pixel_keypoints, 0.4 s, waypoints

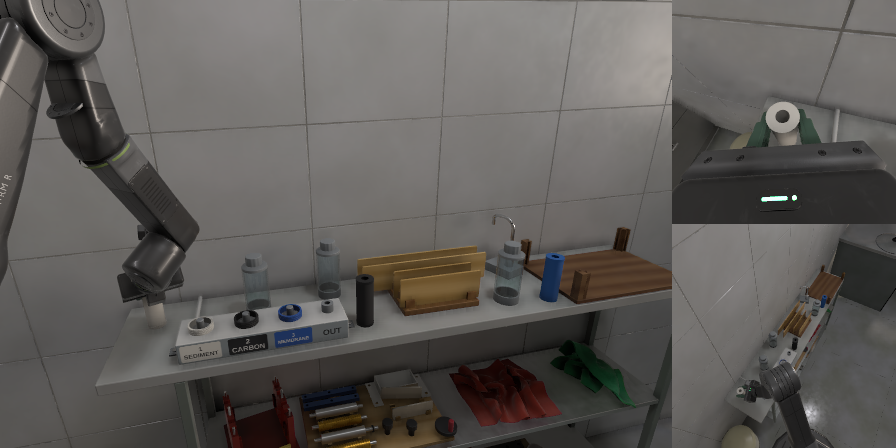R -400 145 865, -42 35 84, 84 -21 50, 36. Base. Camera 500, -3 -94 -34

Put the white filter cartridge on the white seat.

R311545453302572469328564461
